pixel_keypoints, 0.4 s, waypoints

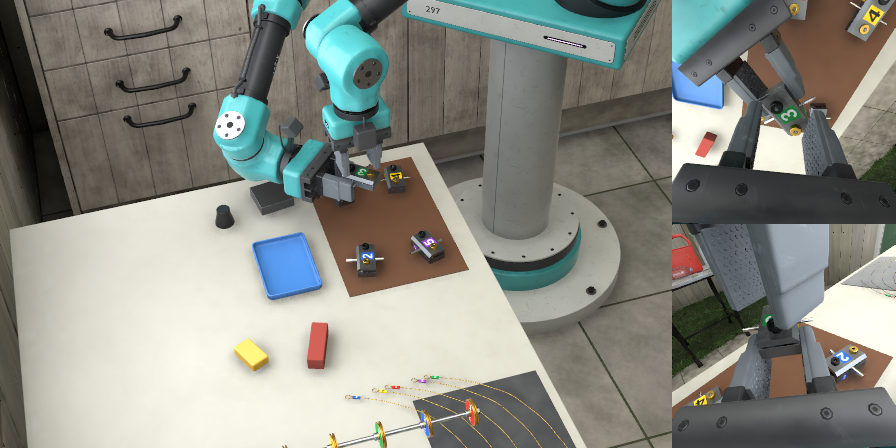R 26 -67 1819, 89 29 -36, -46 62 -63, 30. L 35 -101 1778, 4 73 68, 94 -25 21, 41. Camera 2051, -5 -73 -68

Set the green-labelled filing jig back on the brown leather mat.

R451408500518431495512442505 L534321495546397502526428489
